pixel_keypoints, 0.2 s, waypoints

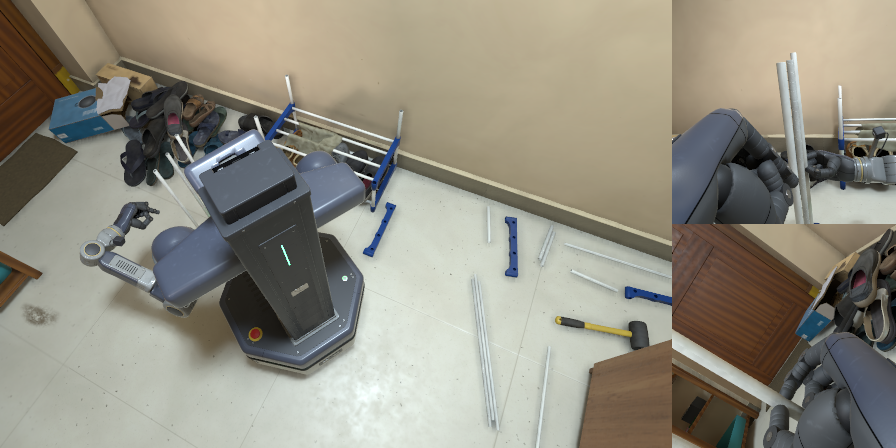R -550 -178 1599, -92 31 -24, -39 -81 44, 1, tips 19 34 106, 19 54 108, 7 45 63, -10 42 56, -22 41 51. L -623 -39 1352, 60 -7 79, 11 99 1, 0, tips 21 -44 80, 17 -48 125, 6 -43 74, -10 -41 66, -22 -38 60. Base. Camera 1586, -5 -48 -88

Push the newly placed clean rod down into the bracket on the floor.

R394422500366435501365432498t501516491i505480483r501500500l500500500 L274474464313475466312466466t500500500i500500500m500500501r500500500l501500501 B500500501
